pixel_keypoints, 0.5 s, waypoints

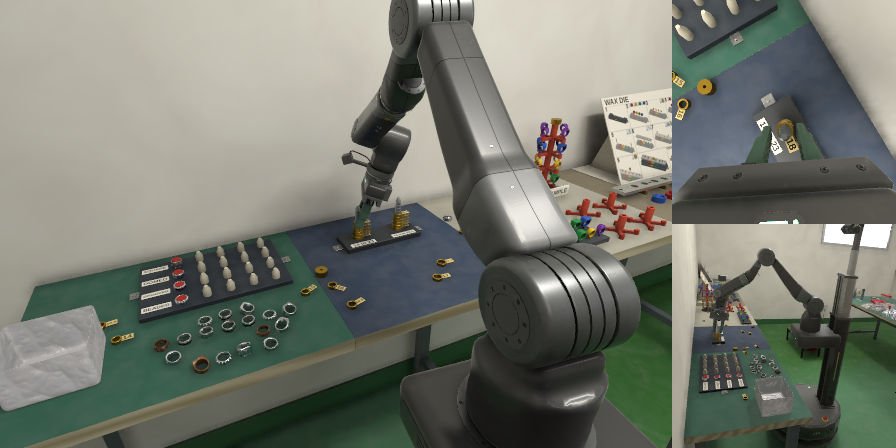R 62 -11 1064, -32 83 45, 4 -47 88, 34. Base. Camera 1358, -3 -88 -47

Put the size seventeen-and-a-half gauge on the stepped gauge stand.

R542422491 B500500500
